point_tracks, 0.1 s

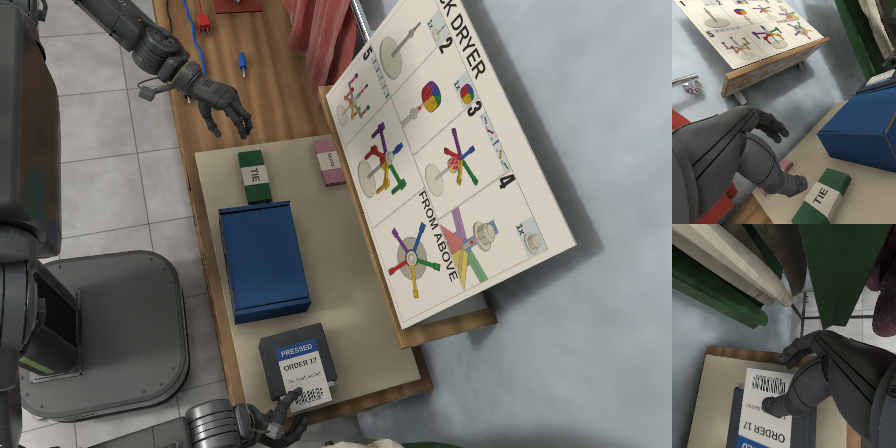R -64 320 906, 54 -36 76, 7 92 39, 48, tips 13 9 105, 20 69 105, 5 70 105, -8 34 56, -18 33 50. L -210 -183 1036, 26 72 64, -89 -7 44, 54, tips 13 -6 104, 20 -73 105, 5 -73 105, -8 -34 55, -18 -33 50. Base. Camera 1056, 18 -40 -90
0: (252.9, 454.6, 0.815)
1: (296.1, 390.8, 0.893)
2: (300.0, 421.2, 0.919)
3: (0.013, 0.009, 0.105)
4: (0.020, 0.069, 0.105)
5: (0.005, 0.070, 0.105)
6: (-0.008, 0.034, 0.056)
7: (-0.018, 0.033, 0.050)
10: (204.2, 77.1, 0.959)
11: (214.9, 131.5, 1.052)
12: (244.7, 131.2, 1.019)
13: (0.013, -0.006, 0.104)
14: (0.020, -0.073, 0.105)
15: (0.005, -0.073, 0.105)
16: (-0.008, -0.034, 0.055)
17: (-0.018, -0.033, 0.050)
base: (0.000, 0.000, 0.000)

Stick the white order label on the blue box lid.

0: (252.0, 451.5, 0.818)
1: (295.3, 392.7, 0.901)
2: (298.1, 413.5, 0.919)
3: (0.013, 0.020, 0.105)
4: (0.020, 0.057, 0.105)
5: (0.005, 0.058, 0.105)
10: (204.2, 77.1, 0.959)
11: (215.0, 131.5, 1.052)
12: (244.7, 131.2, 1.020)
14: (0.020, -0.072, 0.105)
